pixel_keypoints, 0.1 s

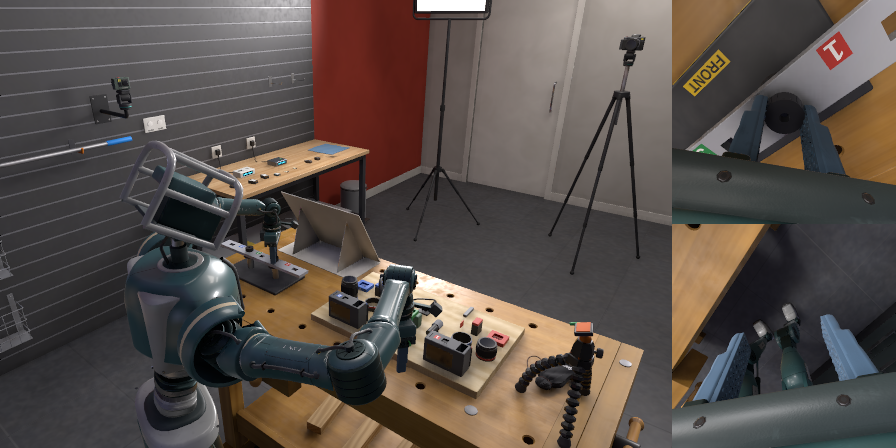R 140 311 1136, 1 91 40, 23 39 -89, 64. L -239 130 1863, 0 91 40, -2 40 -91, 30. Base. Camera 969, -1 -92 -40

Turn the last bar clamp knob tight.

R561632500 L436507501434552505440545497 B500500500
